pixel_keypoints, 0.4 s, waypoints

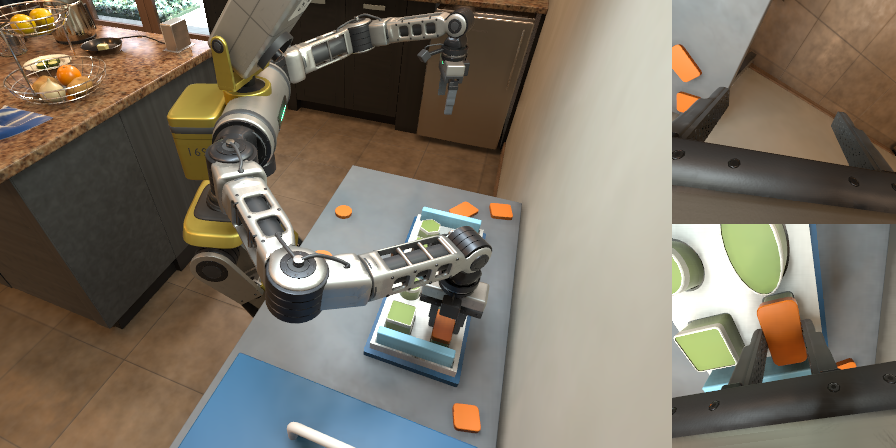R 215 196 807, 0 74 67, 93 25 -28, 37. L 314 -357 1176, 1 74 68, 4 -68 74, 110. Base. Camera 767, 0 -74 -68

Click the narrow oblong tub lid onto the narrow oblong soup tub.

R619587495590636499625654494 L615251499604300500611330500 B500500500
